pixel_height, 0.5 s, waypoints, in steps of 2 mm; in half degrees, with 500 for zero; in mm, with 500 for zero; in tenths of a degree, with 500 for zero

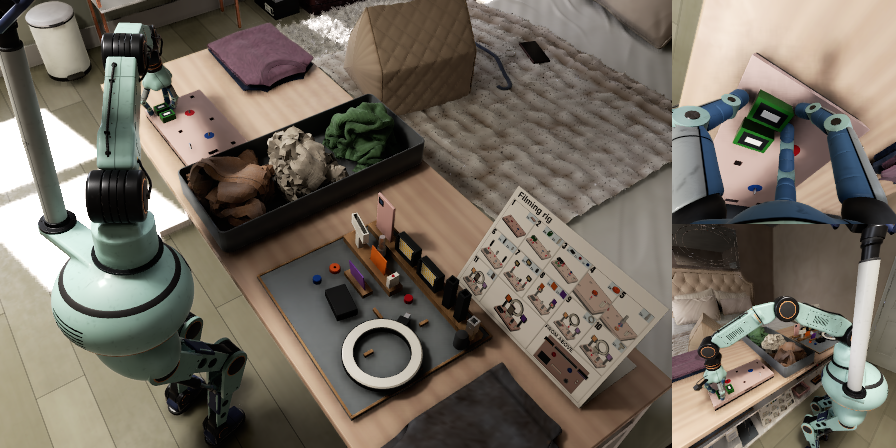R -565 1242 1666, 3 100 7, 79 -7 60, 46, tips 0 -52 147, 17 14 150, -14 13 149. Base. Camera 2098, 0 74 67, 100 1 0

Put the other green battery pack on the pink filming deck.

R164103428500500500501t500503499i504499497m497498498
